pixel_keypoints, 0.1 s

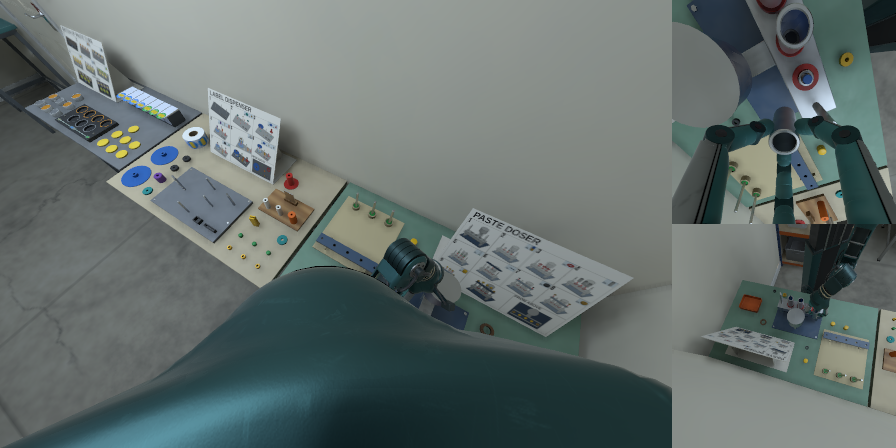R 209 179 657, -1 49 87, -100 3 -3, 29, tips 0 -22 152, 20 11 152, -20 11 152. Base. Camera 842, 0 -49 -87

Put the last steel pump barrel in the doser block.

R589597448580612456568613457t500519491i477487487m523486486 B500500500
